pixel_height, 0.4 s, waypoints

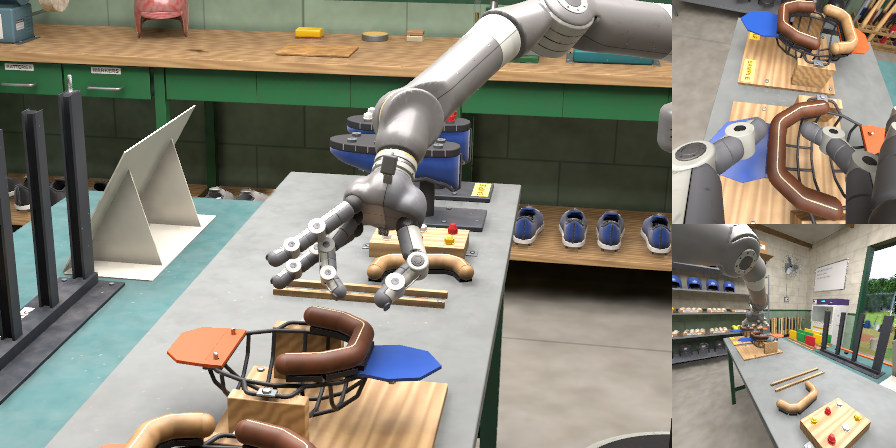R 33 544 1345, -25 63 -74, -97 -13 21, 36, tips 0 -30 175, 30 114 166, 0 29 178, -30 114 166. Base. Camera 746, 0 32 95, 100 0 0

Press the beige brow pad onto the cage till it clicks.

R362280212500501500501t500500500i500506495m500500500r500512491 B500500500
